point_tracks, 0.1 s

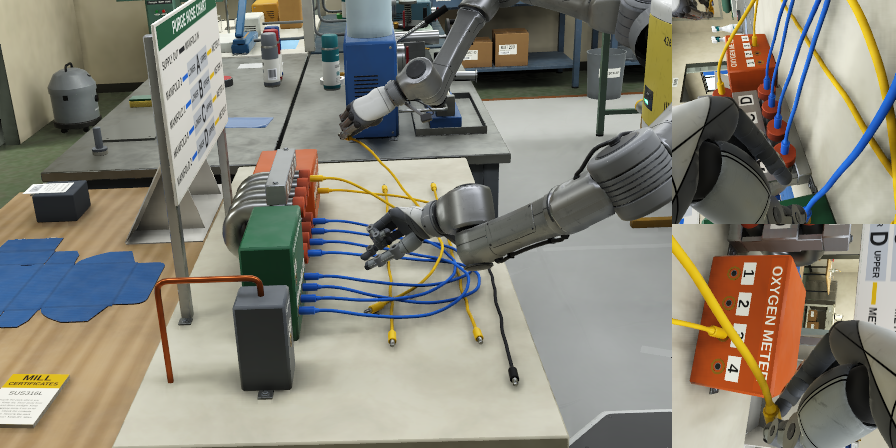R 28 -221 2057, -50 39 77, -74 28 -62, 0, tips 17 39 135, 17 61 136, 7 49 67, -11 47 60. L 64 65 1561, -78 61 14, 15 40 -90, 10, tips 16 -32 134, 16 -71 136, 7 -47 80, -11 -44 72. Base. Camera 724, -5 -93 -37
0: (372.3, 109.0, 1.964)
1: (349.3, 132.3, 2.064)
2: (343.3, 134.0, 2.051)
3: (0.017, 0.039, 0.135)
4: (0.017, 0.061, 0.136)
5: (0.007, 0.049, 0.067)
6: (-0.011, 0.047, 0.060)
10: (420.5, 218.9, 1.544)
11: (370.8, 261.5, 1.547)
12: (367.8, 254.3, 1.575)
13: (0.016, -0.032, 0.134)
14: (0.016, -0.071, 0.136)
15: (0.007, -0.047, 0.080)
16: (-0.011, -0.044, 0.072)
base: (0.000, 0.000, 0.000)

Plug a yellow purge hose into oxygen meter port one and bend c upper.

0: (370.5, 105.7, 1.990)
1: (352.9, 127.4, 2.097)
2: (346.3, 128.8, 2.087)
3: (0.014, 0.070, 0.120)
4: (0.023, 0.029, 0.119)
5: (0.007, 0.048, 0.068)
10: (420.5, 219.0, 1.544)
11: (370.9, 261.6, 1.547)
12: (367.9, 254.4, 1.575)
13: (0.015, -0.032, 0.134)
15: (0.007, -0.047, 0.079)
